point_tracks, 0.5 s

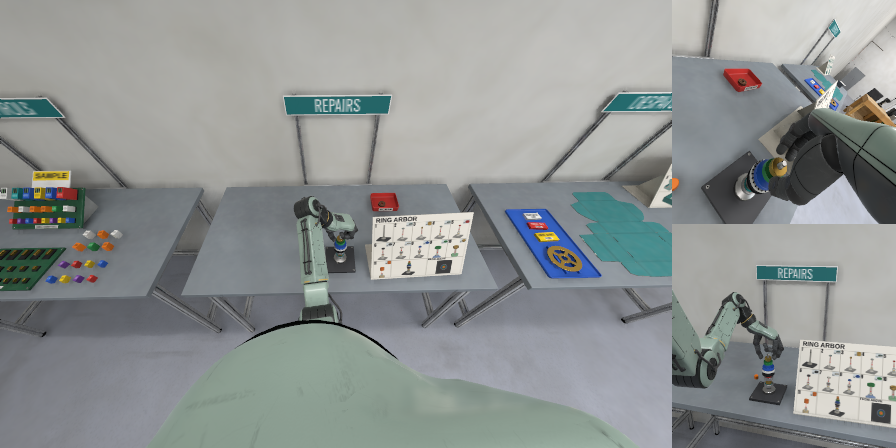R 19 51 931, 0 63 78, 94 -26 21, 37, tips 19 28 149, 31 84 150, 8 84 150, -13 48 80. Base. Head -18 51. Camera 953, 0 -63 -78
0: (340.0, 216.3, 0.838)
1: (333.1, 237.1, 0.925)
2: (345.9, 233.3, 0.937)
3: (0.019, 0.028, 0.149)
4: (0.031, 0.084, 0.150)
5: (0.008, 0.084, 0.150)
6: (-0.013, 0.048, 0.080)
base: (0.000, 0.000, 0.000)
head: (-0.317, 0.890)

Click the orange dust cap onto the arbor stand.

0: (335.5, 208.5, 0.832)
1: (329.0, 230.9, 0.916)
2: (341.7, 225.8, 0.933)
3: (0.019, 0.027, 0.149)
4: (0.031, 0.085, 0.150)
5: (0.008, 0.085, 0.150)
